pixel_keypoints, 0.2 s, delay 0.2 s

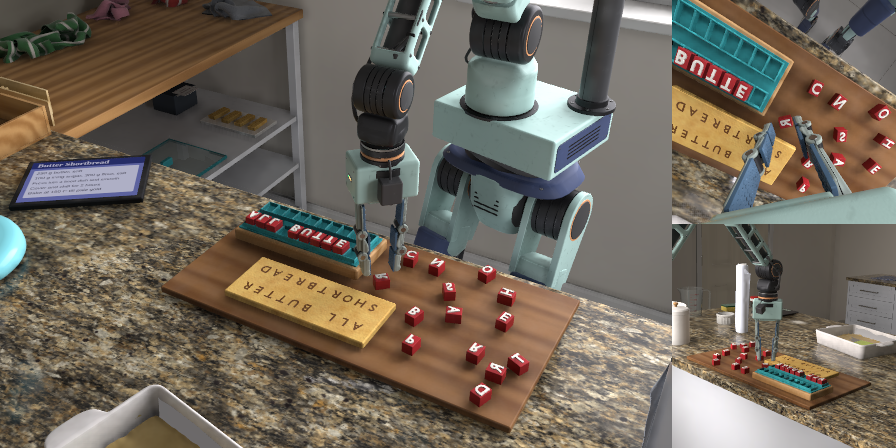R 68 53 1223, 1 83 55, 97 -15 19, 34. Base. Camera 785, -2 -83 -55

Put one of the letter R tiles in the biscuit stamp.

R546456502528557502561550501 B500500500
